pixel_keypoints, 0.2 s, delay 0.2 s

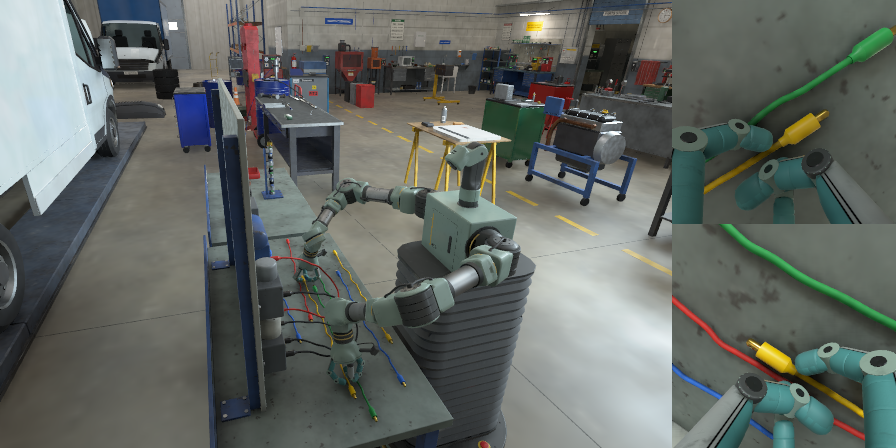R -138 240 1779, -21 78 59, 24 63 -74, 28, tips 0 28 102, 17 9 132, -17 9 133. L 43 488 1244, 13 97 19, 27 15 -95, 28, tips 0 -28 103, 17 -10 132, -16 -10 132. Base. Camera 973, 1 -91 -42

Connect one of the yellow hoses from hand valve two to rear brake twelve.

R472553502466576504468591499t500500500i500500500m500500500 L508687502515748499510734506t500500500i500500500m500500500 B500500500
